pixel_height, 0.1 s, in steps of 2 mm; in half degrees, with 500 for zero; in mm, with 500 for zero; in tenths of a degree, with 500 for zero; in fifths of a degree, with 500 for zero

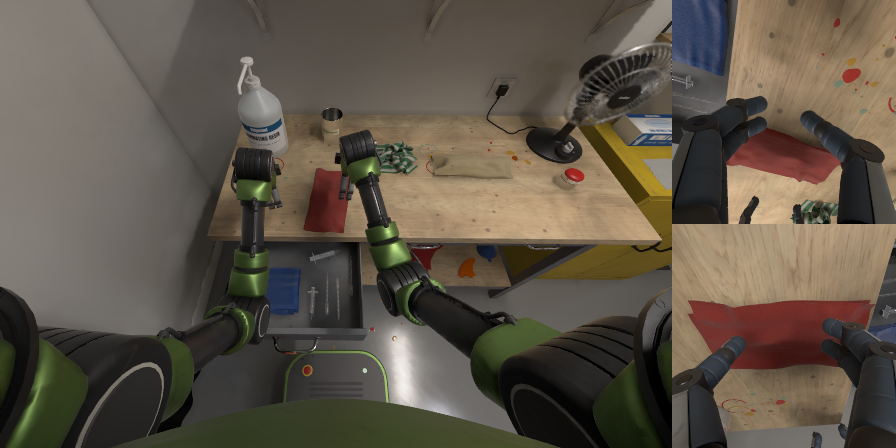R 31 650 551, -11 99 0, -5 0 -100, 77, tips 0 -48 146, 12 46 147, -12 45 147. L -191 635 495, 2 100 6, -23 -5 97, 33, tips 0 26 145, 12 -25 146, -12 -25 146. Base. Head 0 58. Camera 1639, 0 85 53, 100 0 0

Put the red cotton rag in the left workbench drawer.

R344185493500502500479t500511500i500488500m500488500 L280194501499504497501t500500500i500500500m500500500 B500500500
